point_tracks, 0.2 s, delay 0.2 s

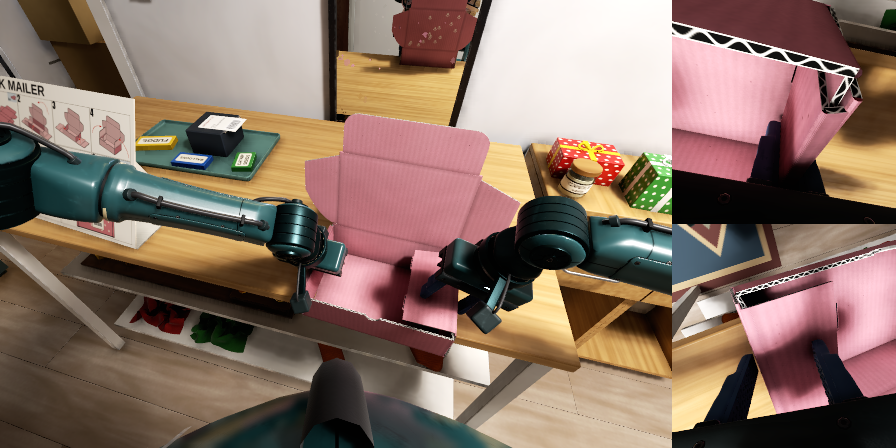R 173 118 499, -24 52 82, -91 -41 -1, 52. L -28 79 605, 14 34 93, -95 -22 22, 9. Base. Head 0 45. Camera 1312, 0 -71 -71
0: (493.8, 266.5, 0.400)
1: (464.8, 306.5, 0.499)
2: (423.3, 287.9, 0.498)
10: (306.6, 247.9, 0.493)
11: (313.5, 262.5, 0.608)
12: (327.7, 266.2, 0.602)
base: (0.000, 0.000, 0.000)
head: (0.002, 0.783)

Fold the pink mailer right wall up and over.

0: (460.0, 258.7, 0.413)
1: (462.4, 303.1, 0.501)
2: (416.7, 291.4, 0.516)
10: (306.8, 248.8, 0.494)
11: (315.3, 263.7, 0.608)
12: (327.6, 266.9, 0.602)
head: (0.005, 0.783)
